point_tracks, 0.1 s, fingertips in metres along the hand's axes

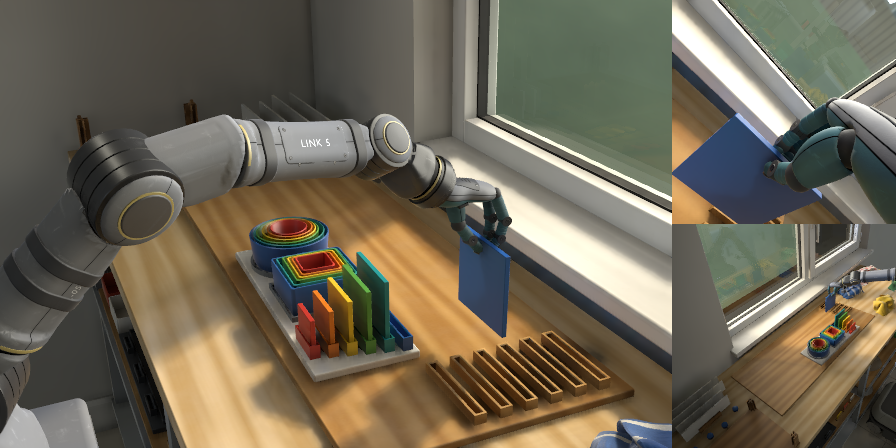R 188 24 1141, 27 84 46, 89 -40 20, 3, tips 12 31 104, 17 46 105, 4 47 105. Base. Camera 651, -4 -92 -39
0: (462.8, 159.4, 1.086)
1: (474.6, 245.2, 1.139)
2: (489.8, 238.1, 1.143)
3 thumb: (0.012, 0.031, 0.104)
4 index: (0.017, 0.046, 0.105)
5 middle: (0.004, 0.047, 0.105)
base: (0.000, 0.000, 0.000)

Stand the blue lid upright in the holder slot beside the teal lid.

0: (417.8, 151.7, 1.105)
1: (428.3, 237.6, 1.156)
2: (441.9, 232.1, 1.160)
3 thumb: (0.014, 0.044, 0.099)
4 index: (0.017, 0.036, 0.101)
5 middle: (0.003, 0.043, 0.103)
